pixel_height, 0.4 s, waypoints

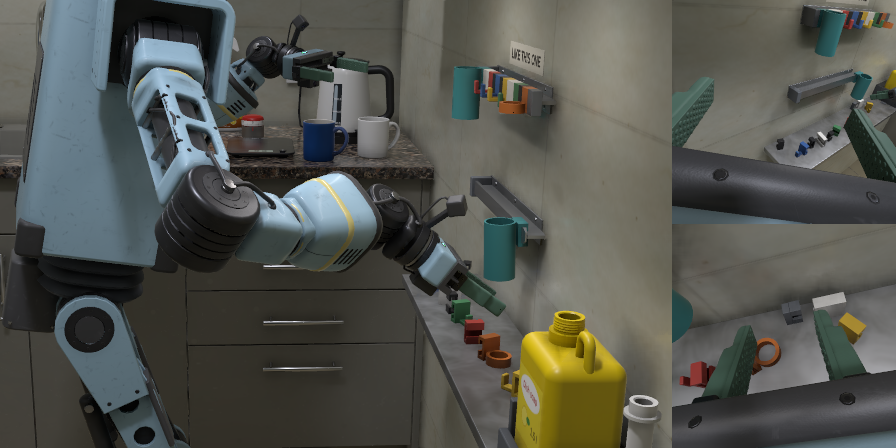R 230 456 1324, 81 59 6, 8 0 -100, 49. L 23 204 1989, 81 7 -59, -59 9 -80, 110. Base. Camera 572, 0 25 97, 100 -2 0

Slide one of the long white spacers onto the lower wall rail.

R514346064500500501500 L345070370500500500500 B500500500
